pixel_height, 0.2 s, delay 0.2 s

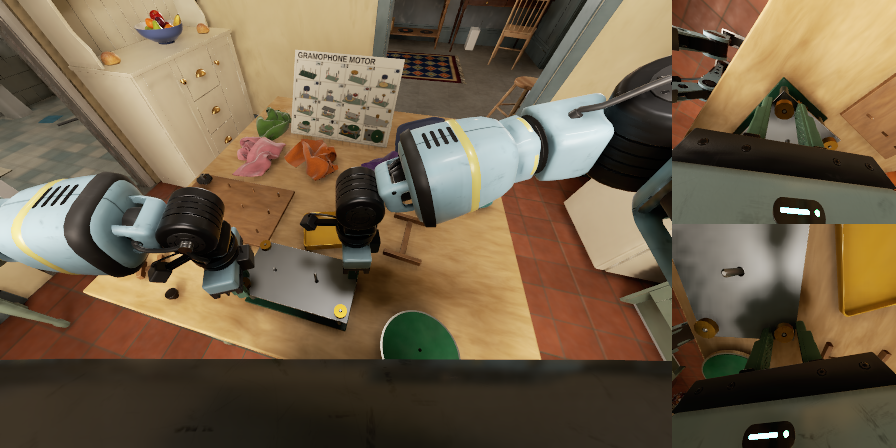R 36 445 231, 1 100 0, -2 0 100, 33. L -194 445 191, -1 100 1, -24 -1 97, 33. Base. Head 0 52. Camera 534, 0 79 62, 100 0 0

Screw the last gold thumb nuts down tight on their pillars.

R351264091500404500500 L242282089501402499500 E500500
